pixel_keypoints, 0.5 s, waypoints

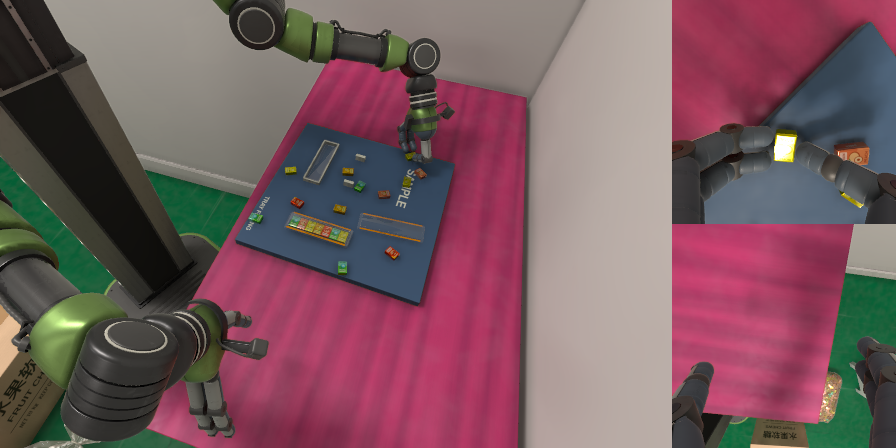R -146 207 542, 13 61 79, -8 80 -60, 126, tips 0 -75 146, 12 74 147, -12 74 147. L 193 -173 975, -4 57 82, 33 78 -53, 18, tips 0 18 129, 12 -17 131, -12 -17 131. Base. Camera 716, 4 -57 -82

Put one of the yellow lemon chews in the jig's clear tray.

R362670500408644500383802500 L585341500577402504572392496t500495500i500506500m500509500 B500500500
